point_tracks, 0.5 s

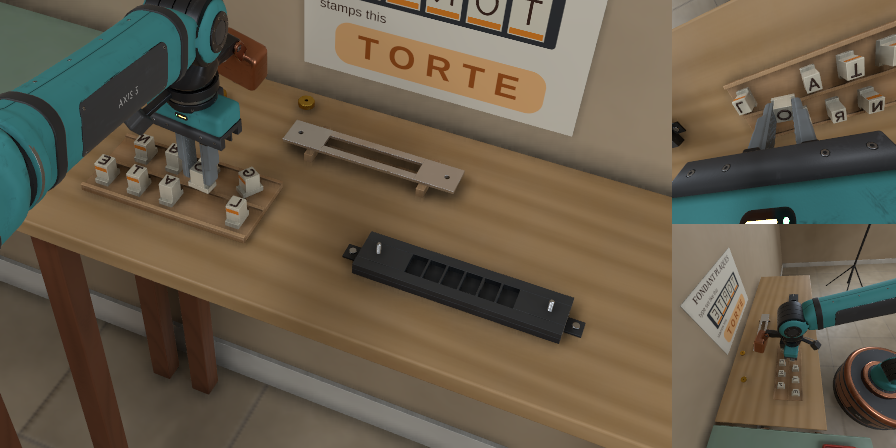R -178 -71 1234, -2 70 71, -87 -36 33, 21. Camera 897, 2 -70 -71
0: (191.0, 95.9, 1.149)
1: (212.1, 174.5, 1.227)
2: (186.3, 163.8, 1.241)

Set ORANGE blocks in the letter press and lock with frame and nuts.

0: (260.4, 96.6, 1.102)
1: (277.4, 174.2, 1.185)
2: (250.2, 171.1, 1.188)
